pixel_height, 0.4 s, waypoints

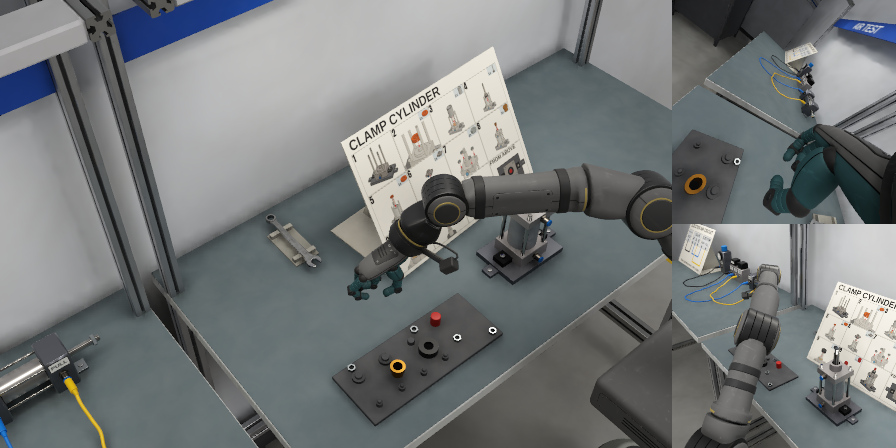R 32 1061 838, -2 100 -1, -98 -2 -21, 12, tips 14 22 91, 14 57 91, 5 36 63. Base. Camera 1220, -2 72 69, 100 3 0

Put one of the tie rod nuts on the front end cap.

R350356036502509498499t500500500i500500500m500500500 B500500500
